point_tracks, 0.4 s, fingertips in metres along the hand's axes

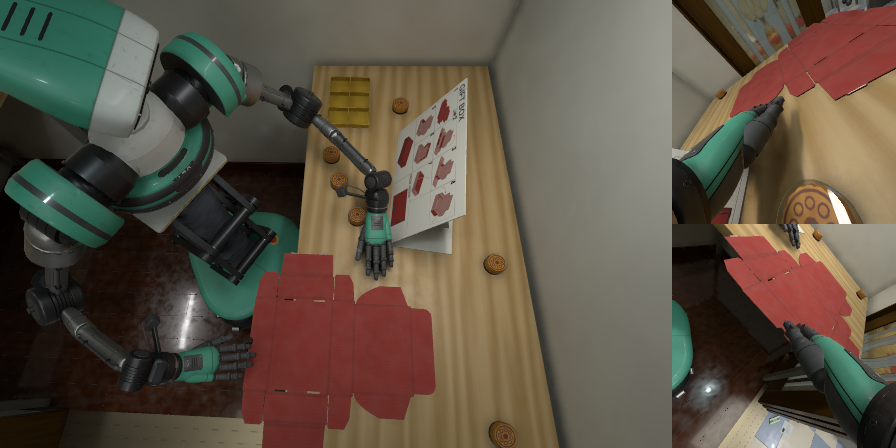R -322 352 894, -8 42 91, 98 -13 14, 30, tips 55 104 75, 27 143 97, 5 153 102, -18 145 97, -40 122 85. L 98 75 1050, -4 56 83, -5 -83 56, 28, tips 55 -104 74, 27 -141 100, 5 -153 102, -18 -145 98, -40 -122 85. Base. Camera 1758, -3 -40 -92
0: (198.4, 354.6, 0.785)
1: (201.7, 359.6, 0.890)
2: (221.3, 356.1, 0.897)
3 thumb: (0.055, 0.104, 0.075)
4 index: (0.027, 0.143, 0.097)
5 middle: (0.005, 0.153, 0.102)
6 ring: (-0.018, 0.145, 0.097)
7 little: (-0.040, 0.122, 0.085)
10: (372.3, 226.0, 0.951)
11: (366.3, 240.8, 1.063)
12: (367.9, 254.6, 1.036)
13 thumb: (0.055, -0.104, 0.074)
14 index: (0.027, -0.141, 0.100)
15 middle: (0.005, -0.153, 0.102)
16 ring: (-0.018, -0.145, 0.098)
17 little: (-0.040, -0.122, 0.085)
base: (0.000, 0.000, 0.000)

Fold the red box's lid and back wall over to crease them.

0: (203.8, 353.5, 0.822)
1: (206.6, 358.1, 0.927)
2: (225.6, 354.9, 0.934)
6 ring: (-0.018, 0.144, 0.098)
10: (372.9, 229.3, 0.957)
11: (366.7, 243.4, 1.070)
12: (368.2, 257.2, 1.044)
14 index: (0.028, -0.143, 0.097)
